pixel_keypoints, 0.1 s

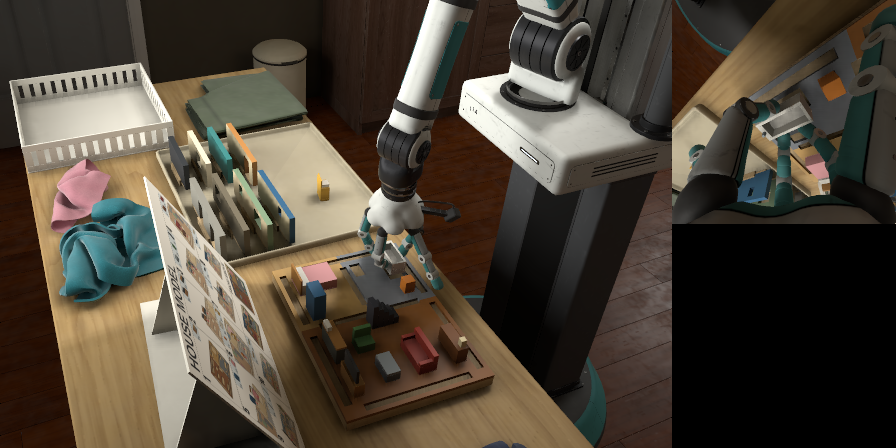R 102 53 1281, -3 73 68, -92 24 -30, 33, tips 0 -22 149, 112 -36 130, 15 21 147, -15 21 147, -111 -36 131. Base. Camera 867, 3 -80 -60

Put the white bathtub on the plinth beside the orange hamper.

R558470501562537499544545503t500503499i502499498m499498499r500499499l498500498 B500500500
